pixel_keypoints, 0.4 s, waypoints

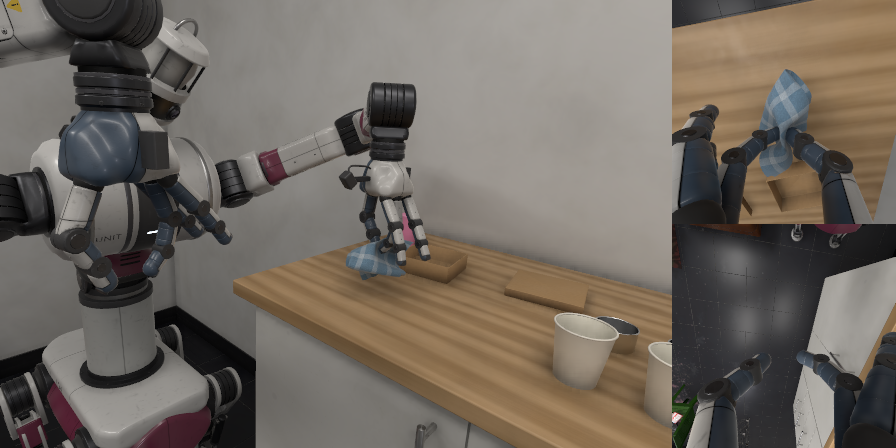R -199 42 397, -5 97 26, 50 -20 84, 29, tips 0 -24 145, 23 103 129, 0 23 146, -23 103 129. L 78 32 729, -5 97 25, -56 -24 79, 1, tips 0 10 146, 23 -79 145, 0 -9 148, -23 -87 141. Camera 315, 5 -97 -25

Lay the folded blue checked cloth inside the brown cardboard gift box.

R284375500267575495318551504t500499500i500500501m500501500r500500500 L579403588571494583575497589t500491496i500501500m500513495r500500500
